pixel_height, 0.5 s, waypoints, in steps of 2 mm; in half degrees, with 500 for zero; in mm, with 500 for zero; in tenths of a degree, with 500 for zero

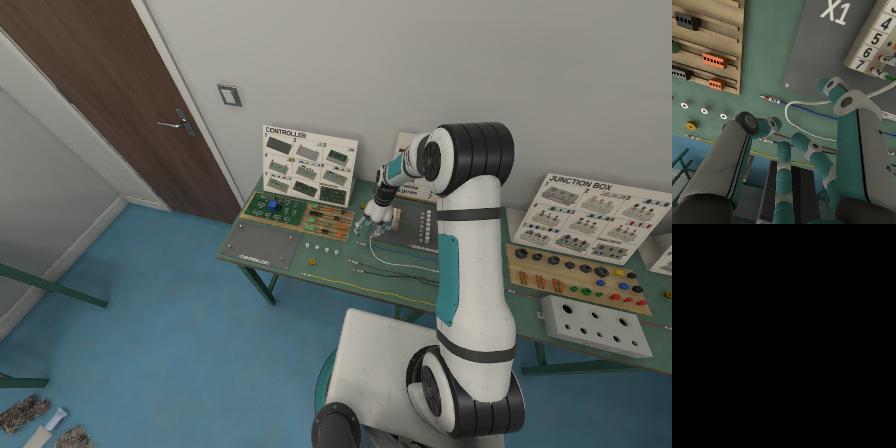R 145 803 503, -9 98 -15, 61 -6 -79, 20, tips 0 -18 147, 69 -22 150, 11 15 146, -11 15 147, -60 -20 149. Base. Camera 1760, 0 83 55, 100 0 0

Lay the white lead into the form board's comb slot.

R371231468500502500499t500500500i494502500m499500500r501500500l506502498 B500500500
